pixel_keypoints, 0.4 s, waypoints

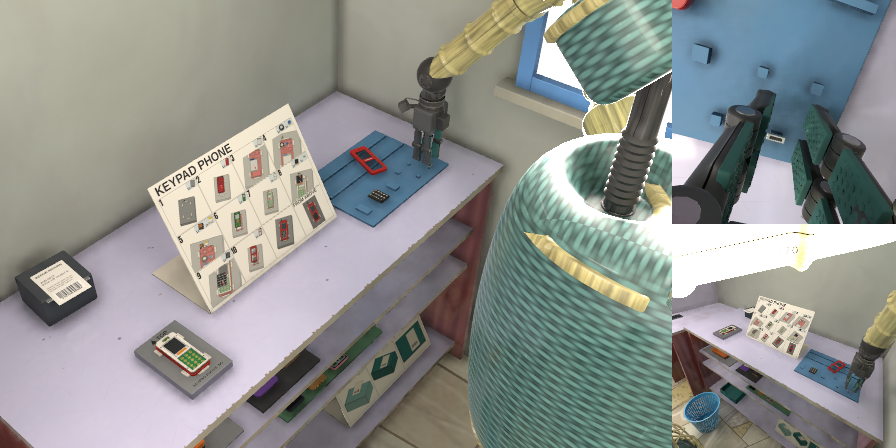R 235 -186 2086, -1 76 66, 63 -50 59, 26. Camera 1264, 1 -76 -65

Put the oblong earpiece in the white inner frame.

R593338503
